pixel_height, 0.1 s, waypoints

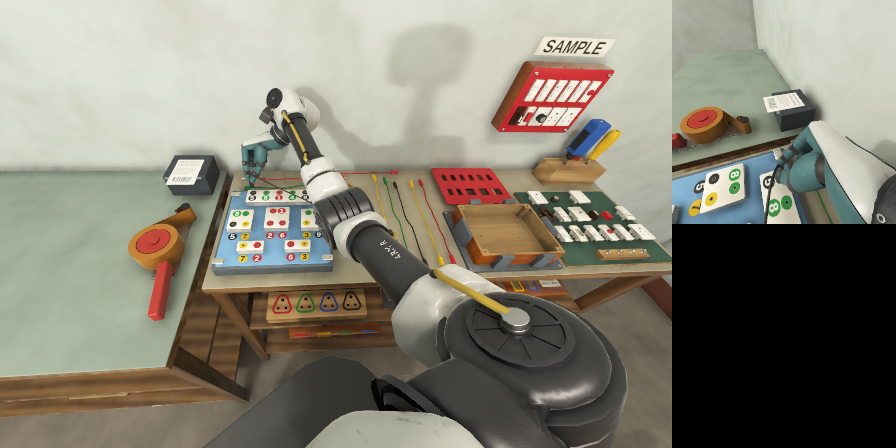R -215 470 553, -26 83 -50, -86 4 51, 0, tips 14 37 125, 16 53 126, 6 44 66, -10 42 58, -22 41 53. Base. Head -38 46. Camera 578, 4 77 64, 100 -5 0

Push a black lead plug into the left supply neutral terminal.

R249177104496500498500t502509498i501492498m500499501r500500501l500500500 B500500500 E501500
